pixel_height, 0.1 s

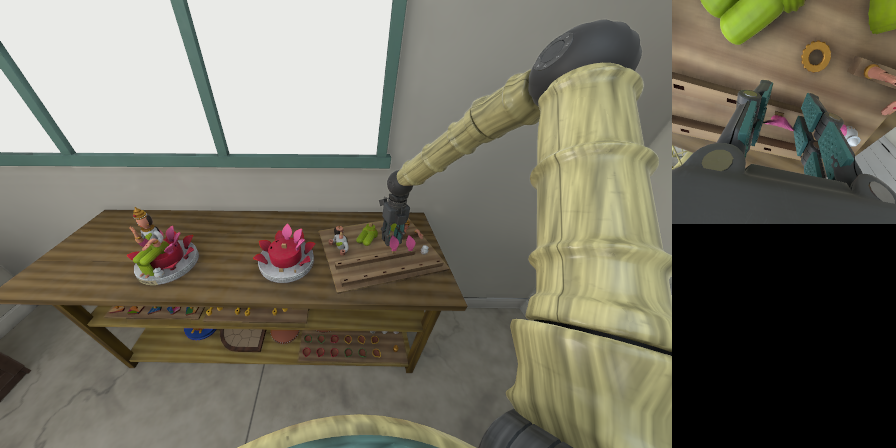R 216 619 710, 1 100 -5, 97 0 24, 37. Base. Head -19 38. Camera 702, 0 61 79, 100 0 0

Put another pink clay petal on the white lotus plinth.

R391236085500500500490
